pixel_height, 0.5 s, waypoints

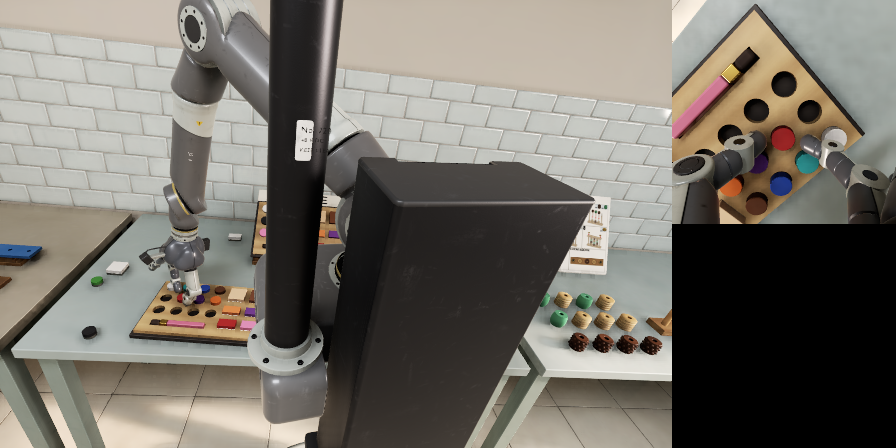R -341 643 714, -11 99 -4, -70 -5 71, 36, tips 0 -31 175, 30 124 158, 0 28 178, -30 125 157. Base. Camera 689, 5 48 88, 99 -11 0

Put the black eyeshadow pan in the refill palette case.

R156292069503499497502t500498501i500500500m500500500r500500500 B500500500
